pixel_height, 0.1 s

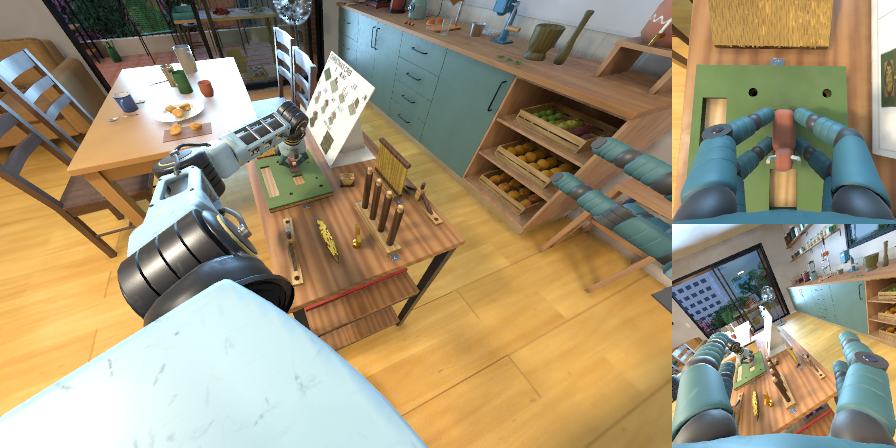R 291 154 178, -9 7 99, 92 38 5, 112, tips 19 -66 131, 19 66 131, -19 66 131, -19 -66 131. L -158 484 705, -19 87 45, 92 0 38, 19, tips 19 17 130, 19 -17 130, -19 -17 130, -19 17 130. Base. Head 49 50. Camera 540, 0 77 64, 100 0 0

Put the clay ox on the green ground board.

R624185386500500500500 L291158056500500500485t500494498i500511496m500512496r500489496 B500500500
